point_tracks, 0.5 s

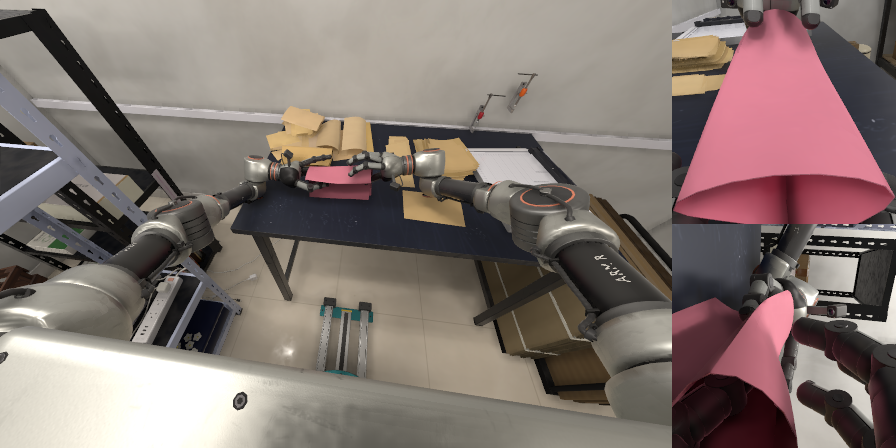R 56 -165 707, -99 9 13, -16 -51 -85, 45, tips 0 -22 145, 23 14 146, 0 41 147, -23 14 147. L -40 -147 753, 98 18 -1, -16 86 -49, 10, tips 0 14 147, 23 -87 140, 0 -14 148, -23 -74 147. Camera 1320, 0 -62 -79
0: (391.7, 166.2, 0.691)
1: (353.8, 177.9, 0.734)
2: (351.8, 163.2, 0.679)
3: (0.000, -0.022, 0.145)
4: (0.023, 0.014, 0.146)
5: (0.000, 0.041, 0.147)
6: (-0.023, 0.014, 0.147)
10: (288.1, 173.1, 0.754)
11: (322.3, 182.7, 0.746)
12: (323.9, 176.0, 0.761)
13: (0.000, 0.014, 0.147)
14: (0.023, -0.087, 0.140)
15: (0.000, -0.014, 0.148)
16: (-0.023, -0.074, 0.147)

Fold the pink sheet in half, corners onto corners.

0: (391.3, 166.4, 0.695)
1: (353.7, 178.1, 0.739)
2: (351.7, 163.4, 0.683)
3: (0.000, -0.023, 0.145)
4: (0.023, 0.015, 0.147)
5: (0.000, 0.042, 0.147)
6: (-0.023, 0.015, 0.146)
10: (288.6, 173.8, 0.757)
11: (322.9, 182.3, 0.751)
12: (324.0, 177.8, 0.761)
13: (0.000, 0.009, 0.145)
14: (0.023, -0.086, 0.140)
15: (0.000, -0.009, 0.147)
